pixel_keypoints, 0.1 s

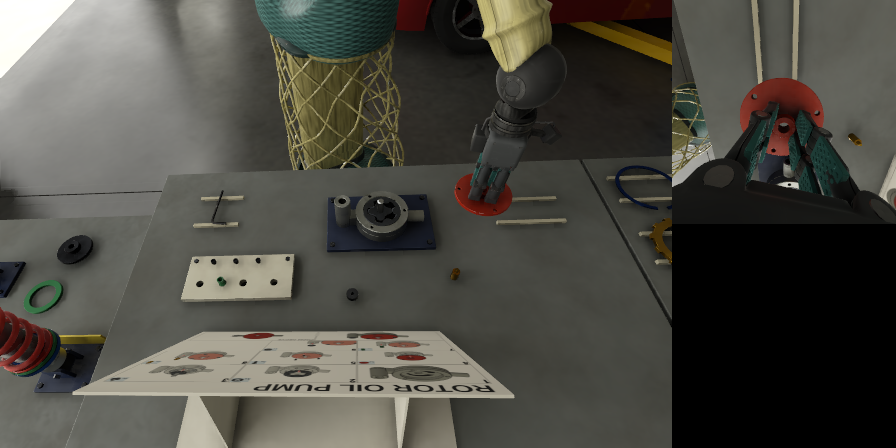R 286 -71 693, 6 59 81, -30 78 -55, 25. Base. Camera 632, -6 -59 -81

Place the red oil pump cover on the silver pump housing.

R634367485620435478616445499 B500500500
